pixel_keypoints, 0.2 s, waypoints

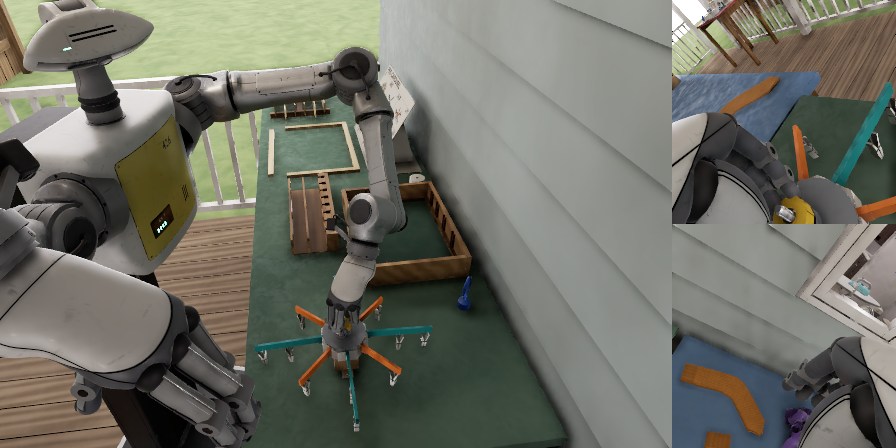R -128 133 342, 4 80 60, 98 7 -16, 104, tips 9 -10 133, 25 112 135, 7 113 135, -11 113 131. L 17 202 945, 4 81 59, 42 -55 72, 24, tips 15 -30 134, 26 -70 136, 7 -69 135, -11 -47 60. Base. Camera 852, -4 -80 -59

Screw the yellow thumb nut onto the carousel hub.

R278591500257746500408779500 L505581499510637493504651506t497488497i499506499m499505499r500500500 B500500500
